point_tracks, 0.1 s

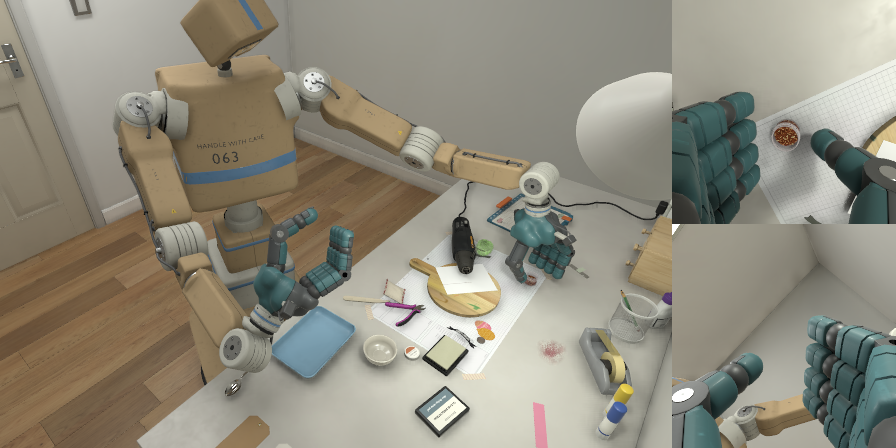R -24 11 831, 54 -84 6, 81 53 24, 43, tips 0 -36 180, 43 33 184, 14 33 184, -14 33 184, -43 33 184. L 537 121 1196, 17 85 49, -91 33 -26, 55, tips 0 42 180, 43 -39 184, 14 -39 184, -14 -39 184, -43 -39 184. Camera 1605, 0 -81 -59
0: (287.6, 283.2, 0.824)
1: (308.3, 220.1, 0.823)
2: (335.8, 237.9, 0.839)
3: (0.000, -0.036, 0.180)
4: (0.043, 0.033, 0.184)
5: (0.014, 0.033, 0.184)
6: (-0.014, 0.033, 0.184)
7: (-0.043, 0.033, 0.184)
10: (535.2, 230.2, 1.137)
11: (521.9, 272.6, 1.186)
12: (543.8, 262.7, 1.206)
13: (0.000, 0.042, 0.180)
14: (0.043, -0.039, 0.184)
15: (0.014, -0.039, 0.184)
16: (-0.014, -0.039, 0.184)
17: (-0.043, -0.039, 0.184)

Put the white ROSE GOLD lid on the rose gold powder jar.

0: (287.5, 283.4, 0.824)
1: (308.1, 220.2, 0.823)
2: (335.7, 238.0, 0.838)
10: (534.0, 233.2, 1.143)
11: (520.8, 275.3, 1.192)
12: (542.8, 265.2, 1.212)
